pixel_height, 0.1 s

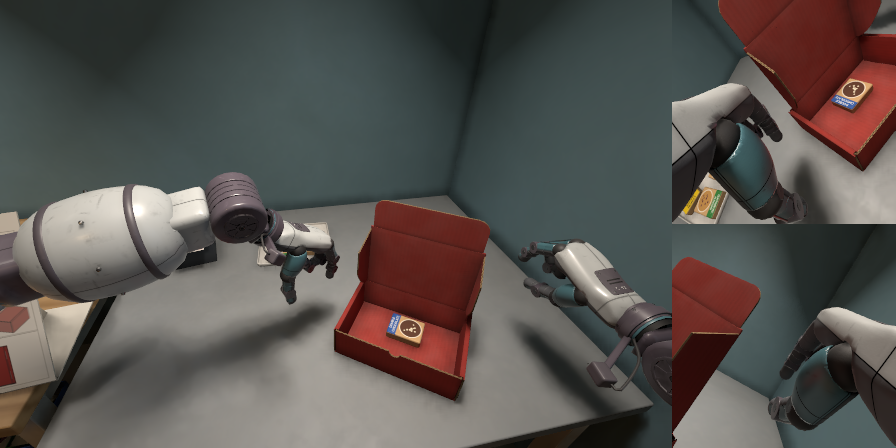R 369 402 439, -12 65 75, -12 -76 64, 15, tips 22 33 153, 23 83 155, 9 54 93. L -51 464 468, 0 100 1, -74 1 -68, 54, tips 21 -7 153, 21 -109 155, 9 -54 93. Base. Head 5 34. Camera 600, 0 56 83, 100 0 0

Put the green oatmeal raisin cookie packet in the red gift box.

R530269198500500500499t500501499i500500500m500500501 L302269134499480500499t500500500i500500500m500500500 B500500500
